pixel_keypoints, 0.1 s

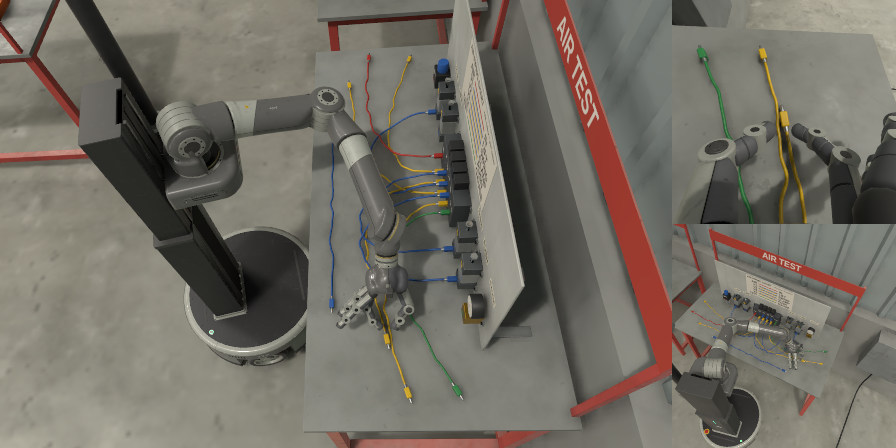R 139 267 1353, 4 94 34, -100 1 9, 20, tips 0 -23 176, 30 124 157, 0 20 178, -30 125 157. Base. Camera 1368, -8 -49 -87

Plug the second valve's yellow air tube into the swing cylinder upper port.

R548597506558654506541656506t500500500i500501500m500500500r500499500 B500500500
